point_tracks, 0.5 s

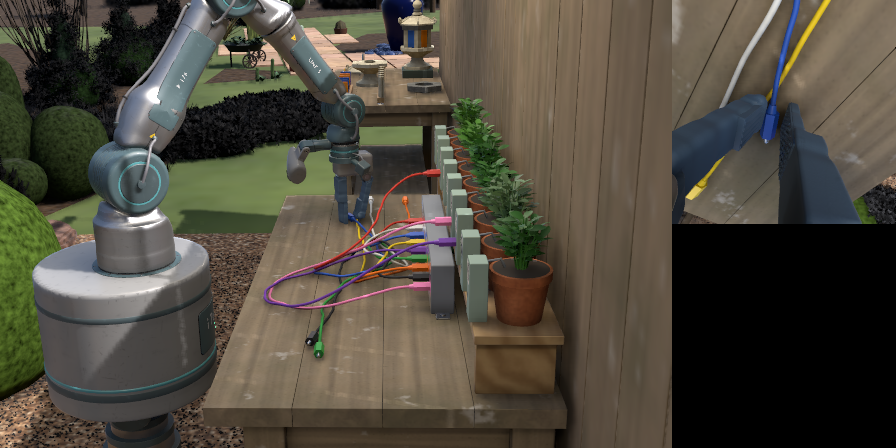R 24 -15 1949, 3 95 31, -96 12 -26, 19. Base. Camera 610, -3 -95 -31
0: (343.9, 165.1, 1.911)
1: (353.7, 215.2, 1.954)
2: (337.3, 217.2, 1.944)
base: (0.000, 0.000, 0.000)

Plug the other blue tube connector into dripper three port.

0: (347.4, 166.1, 1.914)
1: (344.5, 217.6, 1.949)
2: (336.2, 217.2, 1.942)
